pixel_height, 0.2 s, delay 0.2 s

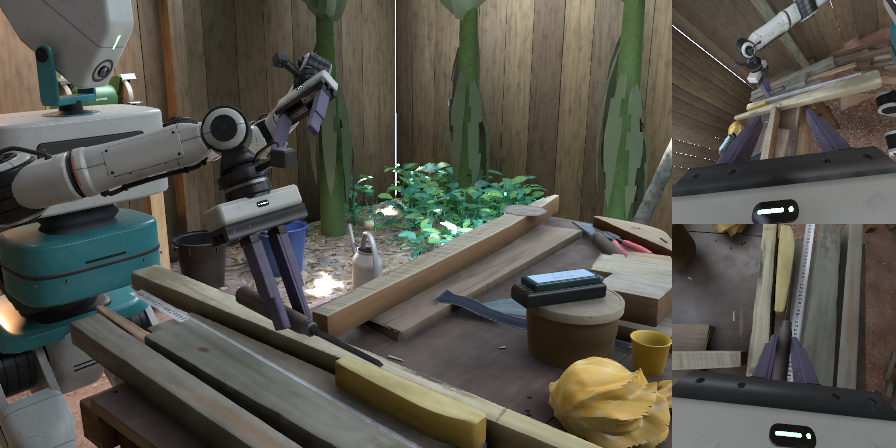R -68 356 829, 31 91 -27, -74 5 -67, 24. L -82 187 1272, -13 44 -89, -78 51 37, 82. Camera 449, -1 27 96, 100 3 0

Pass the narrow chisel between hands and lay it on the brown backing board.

R293285121522480492476 L282147256508517475489
